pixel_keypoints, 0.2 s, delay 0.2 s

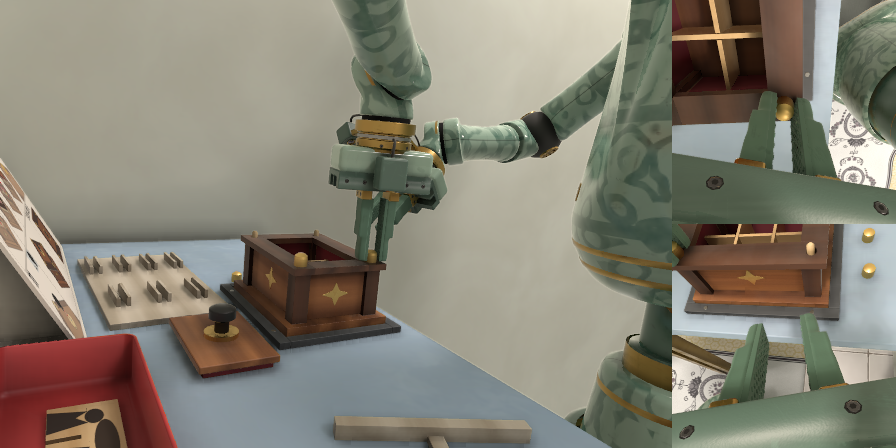R 57 0 765, -60 66 -45, -71 -19 67, 26. L 43 31 610, -10 98 18, 96 5 26, 13. Base. Camera 231, 9 -98 -18

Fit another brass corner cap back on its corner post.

R578426500547503500525495500 L543410505541558502525558507 B500500500
